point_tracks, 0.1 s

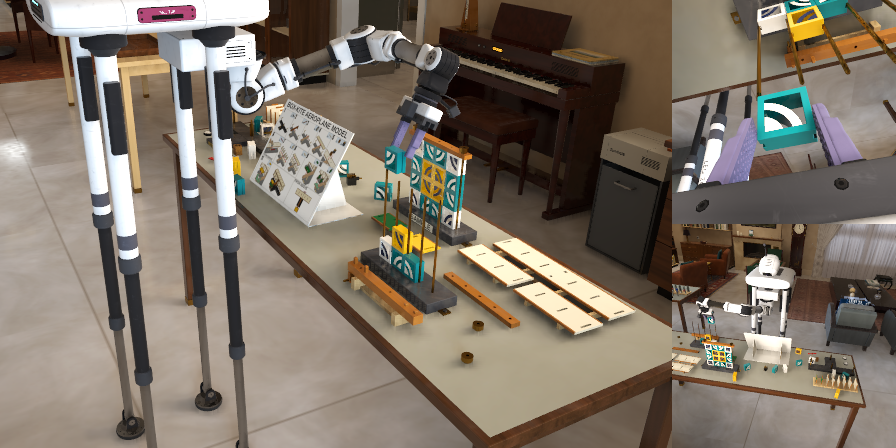R 162 -182 1702, -40 89 19, 48 39 -79, 53. Base. Camera 883, 2 -90 -43
0: (422.5, 102.6, 1.679)
1: (393.3, 143.9, 1.731)
2: (410.0, 153.0, 1.673)
base: (0.000, 0.000, 0.000)

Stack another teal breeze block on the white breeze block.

0: (422.0, 103.3, 1.680)
1: (393.8, 145.1, 1.729)
2: (408.3, 153.0, 1.679)
